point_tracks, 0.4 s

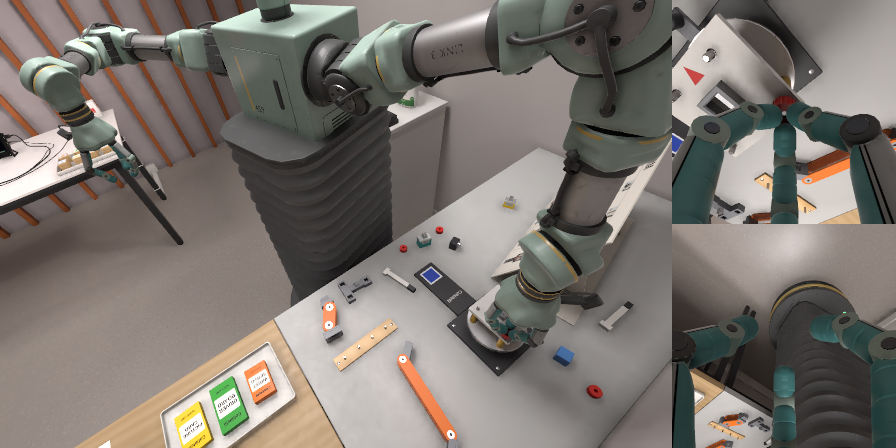R -573 -141 816, 14 68 72, 66 -61 44, 44, tips 0 -30 146, 26 15 146, -26 15 146. L 332 199 579, 14 68 72, 36 64 -67, 5, tips 0 11 147, 8 -6 146, -10 -5 146. Base. Camera 725, -14 -68 -72
0: (90.1, 130.7, 0.730)
1: (110.6, 177.2, 0.802)
2: (133.7, 164.5, 0.831)
3: (0.000, -0.030, 0.146)
4: (0.026, 0.015, 0.146)
5: (-0.026, 0.015, 0.146)
10: (529.1, 295.5, 0.492)
11: (513.9, 333.1, 0.570)
12: (503.9, 321.5, 0.587)
13: (0.000, 0.011, 0.147)
14: (0.008, -0.006, 0.146)
15: (-0.010, -0.005, 0.146)
base: (0.000, 0.000, 0.000)

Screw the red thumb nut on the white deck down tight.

0: (90.0, 130.7, 0.729)
1: (110.5, 177.2, 0.801)
2: (133.7, 164.6, 0.830)
3: (0.000, -0.031, 0.146)
10: (528.1, 297.4, 0.496)
11: (505.1, 334.3, 0.577)
12: (511.2, 323.6, 0.589)
14: (0.010, -0.007, 0.148)
15: (-0.010, -0.007, 0.147)
